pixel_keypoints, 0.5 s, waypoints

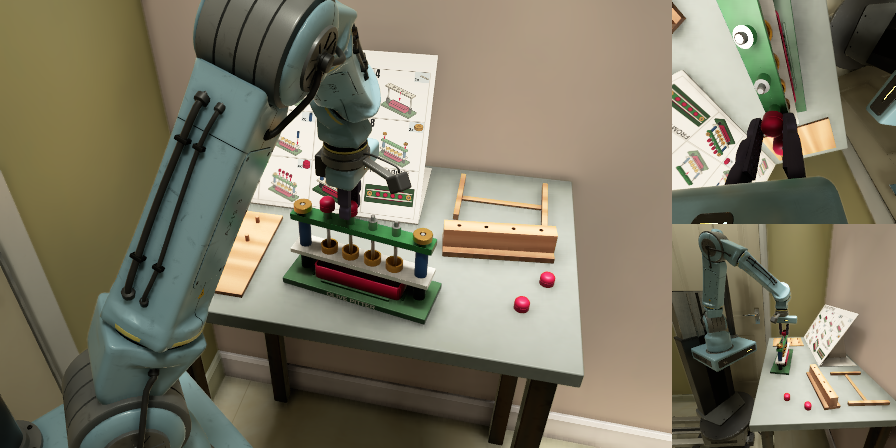R 16 -22 957, 3 79 61, -43 56 -71, 23. Base. Camera 736, -3 -79 -62

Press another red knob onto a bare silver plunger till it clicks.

R508384507513476502506493512 B500500500
